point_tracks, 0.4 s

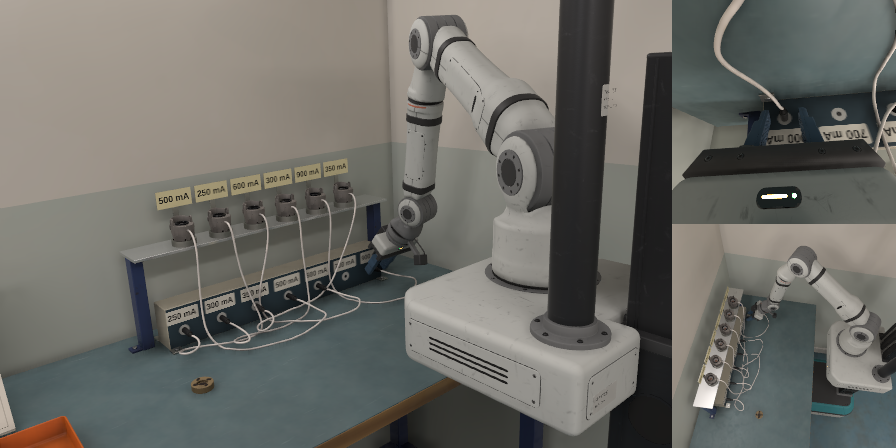R 104 106 1492, -36 63 69, -78 20 -59, 40. Camera 545, -6 -96 -26
0: (396.8, 235.9, 1.409)
1: (385.1, 262.3, 1.509)
2: (367.3, 268.2, 1.474)

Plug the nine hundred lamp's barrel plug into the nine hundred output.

0: (399.7, 231.5, 1.397)
1: (387.7, 258.4, 1.498)
2: (369.8, 264.2, 1.462)
